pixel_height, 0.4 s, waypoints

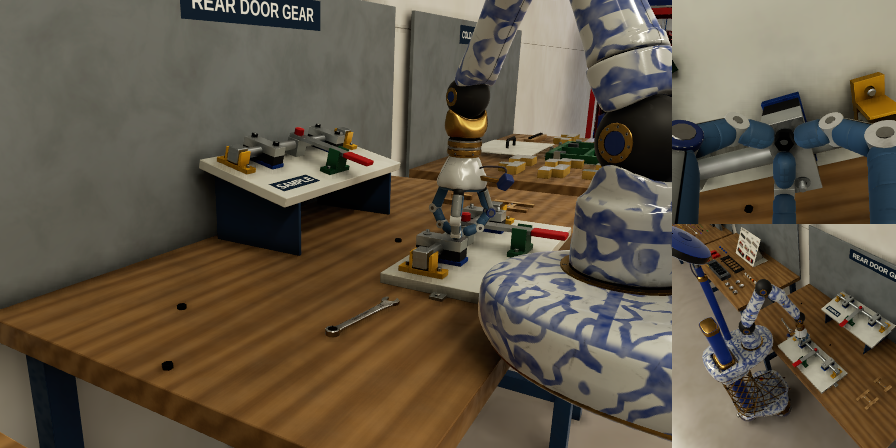R 227 303 1027, -1 100 0, -98 -1 -19, 18, tips 0 -17 132, 15 9 133, -15 9 132. Base. Camera 376, 0 26 96, 100 0 0

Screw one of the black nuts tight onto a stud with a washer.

R457235072501398500499t500500500i500499500m500500500 B500500500
